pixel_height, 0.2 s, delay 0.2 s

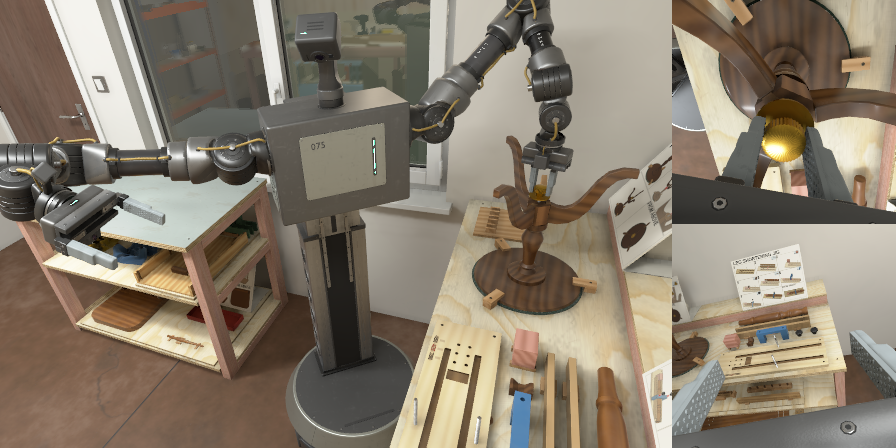R -353 357 579, 90 34 -26, -29 3 -96, 110. L 508 593 1060, 0 100 0, 74 0 -67, 33. Base. Camera 907, -5 53 85, 100 9 0

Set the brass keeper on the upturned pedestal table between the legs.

R134238550 L540189313500500500467 B500500500
